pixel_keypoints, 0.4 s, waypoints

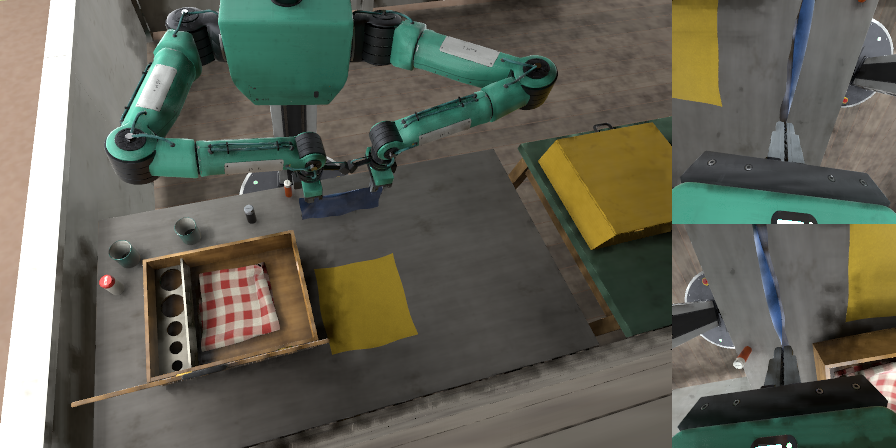R -74 -75 1094, -5 46 89, 22 87 -44, 2. L 109 -109 1123, -6 46 89, -22 -87 43, 2. Base. Camera 1092, 6 -46 -89

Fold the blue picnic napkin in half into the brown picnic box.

R469399409469434420471448416 L545381412536416423539431419 B500500500
